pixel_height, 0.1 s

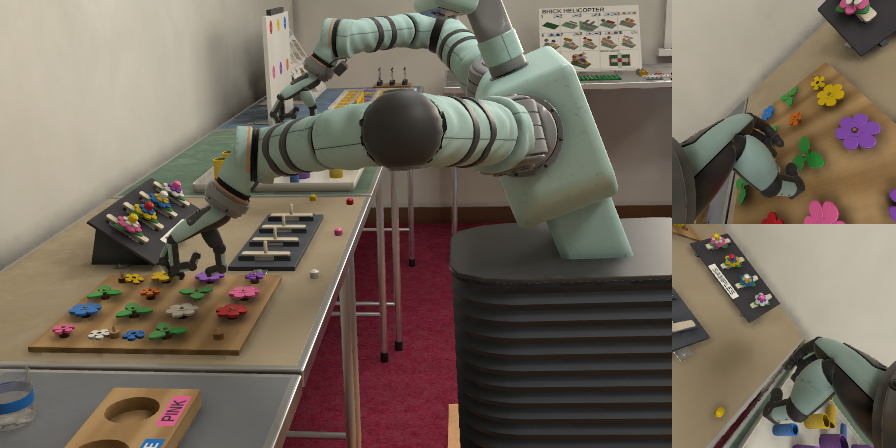R -97 301 1774, 0 100 0, -100 0 -4, 17, tips 14 18 90, 14 60 91, 6 36 62. L -219 411 1179, 0 100 0, 98 0 18, 16, tips 14 -19 90, 14 -60 91, 5 -36 63. Base. Camera 453, -1 28 96, 100 4 0

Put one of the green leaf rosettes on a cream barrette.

R294127152500500500499i500500500m500500499 L195281038500500500501t500500500i500500500m500500499 B500500500
